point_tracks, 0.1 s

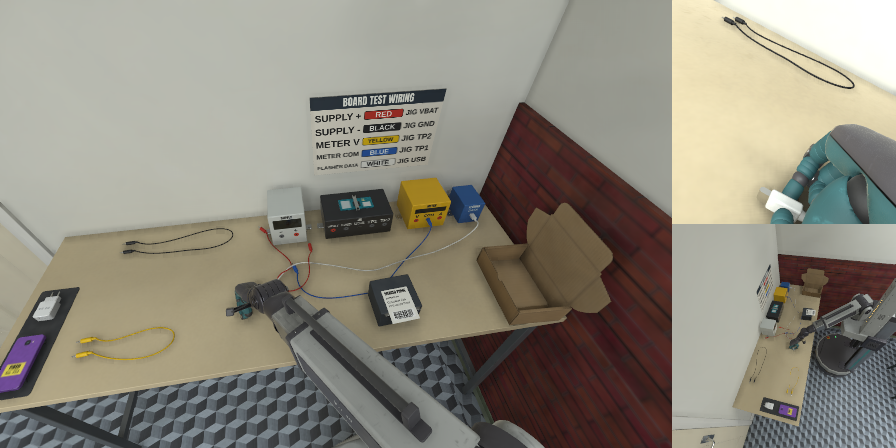R -282 258 937, -30 77 57, -45 -64 62, 0, tips 18 37 103, 19 58 103, 7 32 75, -8 29 68, -17 31 60. Base. Head 0 46. Camera 849, 0 -69 -72
0: (245.6, 283.2, 0.869)
1: (241.0, 312.5, 0.930)
2: (239.2, 307.1, 0.943)
3: (0.018, 0.037, 0.103)
4: (0.019, 0.058, 0.103)
5: (0.007, 0.032, 0.075)
6: (-0.008, 0.029, 0.068)
7: (-0.017, 0.031, 0.060)
base: (0.000, 0.000, 0.000)
head: (0.000, 0.804)

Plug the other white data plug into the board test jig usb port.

0: (245.2, 282.4, 0.866)
1: (240.6, 311.8, 0.928)
2: (238.8, 306.4, 0.940)
3: (0.018, 0.040, 0.102)
4: (0.020, 0.054, 0.102)
5: (0.006, 0.033, 0.076)
6: (-0.009, 0.029, 0.068)
7: (-0.016, 0.031, 0.062)
head: (-0.002, 0.804)
